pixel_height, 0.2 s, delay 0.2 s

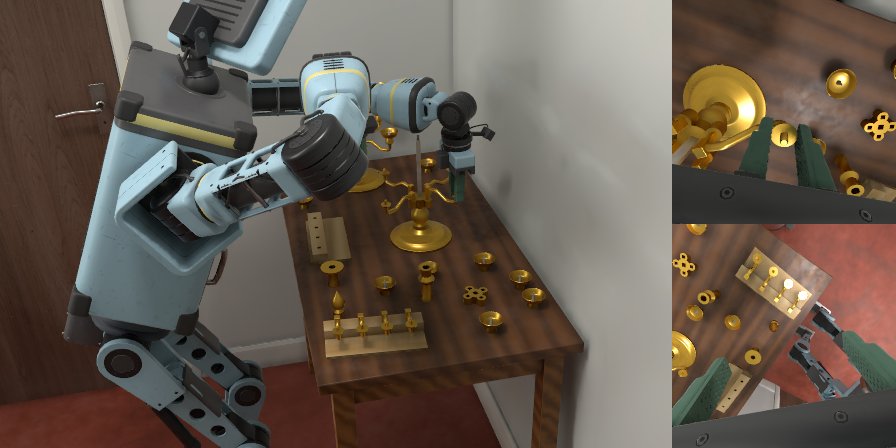R -40 672 1334, 0 100 0, -59 0 -81, 110. L 214 891 1649, -1 100 0, 21 0 -98, 23. Base. Camera 1055, -4 50 87, 100 8 0

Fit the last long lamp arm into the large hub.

R342178383 L456195159500500500477 B500500500
